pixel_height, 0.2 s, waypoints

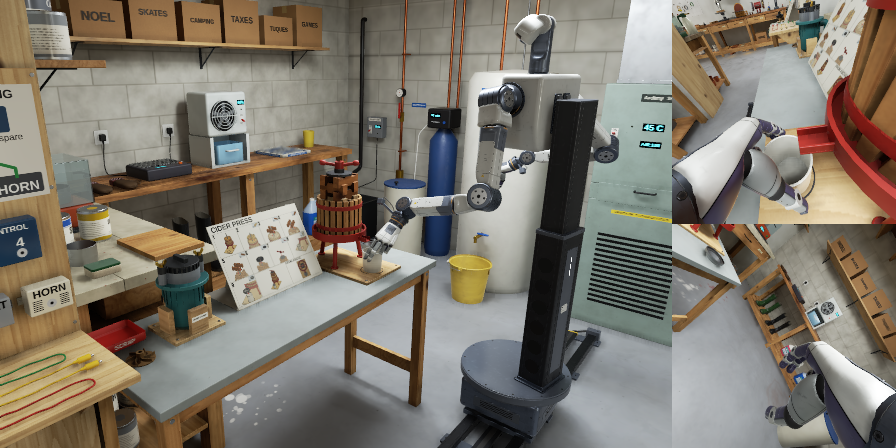R 755 549 2383, -19 91 37, -95 -27 17, 60, tips 15 9 125, 24 84 126, 6 84 125, -10 40 66, -21 40 59. L 147 698 1840, -39 90 19, 43 -1 90, 96, tips 15 9 124, 24 -102 125, 6 -102 125, -10 -41 63, -22 -40 56. Base. Camera 781, 0 30 95, 100 0 0

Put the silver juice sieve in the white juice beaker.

R489184232500500500499t500500500i500500500m500500500r500500500l500500500 L373251087t500499500i500500500r500500502l500500502 B500500500
